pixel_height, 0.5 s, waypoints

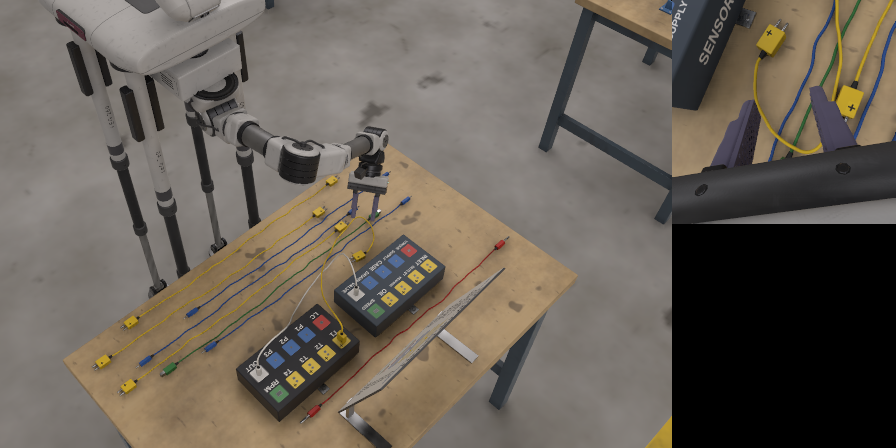R 99 1575 1334, -12 79 -61, -98 1 21, 46. Base. Camera 1649, 1 77 64, 100 -1 0

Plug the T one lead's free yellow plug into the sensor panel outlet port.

R358236053490502503500 B500500500
